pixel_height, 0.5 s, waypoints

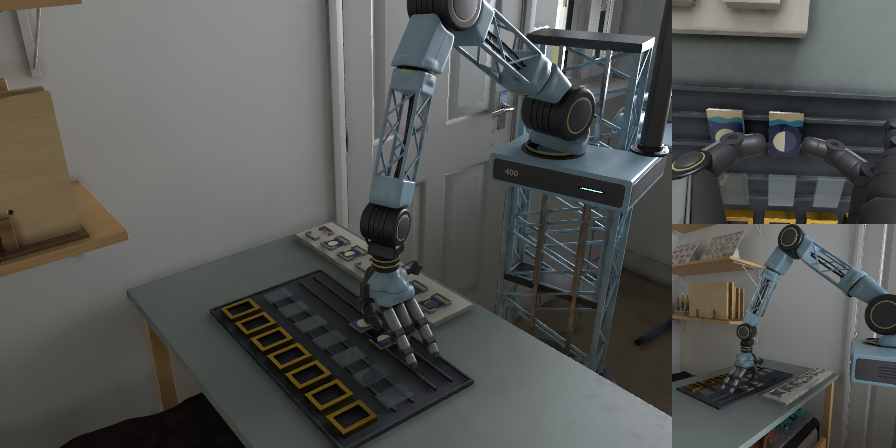R 84 853 1189, 0 100 0, 57 0 -82, 43, tips 0 -34 158, 30 124 157, 0 32 160, -30 125 157. Base. Camera 882, -1 43 90, 100 3 0

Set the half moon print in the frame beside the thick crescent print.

R385336022500500500499t500503500i500499501m500499500r500500500 B500500500
